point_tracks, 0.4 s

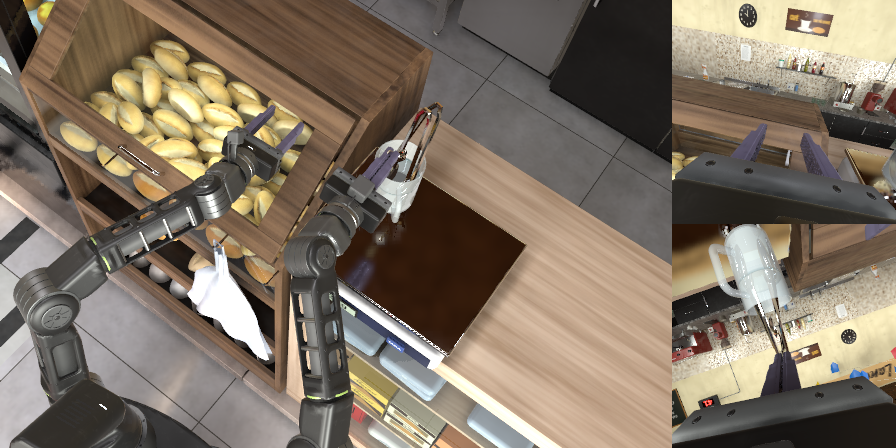R 95 -119 1440, 52 -65 55, -82 -57 11, 2. L -106 -210 1656, 48 -61 63, 84 52 -14, 58. Camera 1924, 7 -46 -88
0: (354.1, 199.4, 1.375)
1: (393.7, 159.7, 1.439)
2: (383.6, 152.9, 1.441)
10: (251.1, 152.9, 1.581)
11: (299.2, 129.6, 1.651)
12: (267.2, 110.5, 1.662)

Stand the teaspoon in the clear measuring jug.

0: (360.4, 195.5, 1.405)
1: (397.4, 162.8, 1.481)
2: (387.0, 155.6, 1.484)
10: (251.1, 152.8, 1.581)
11: (299.2, 129.5, 1.651)
12: (267.2, 110.4, 1.662)
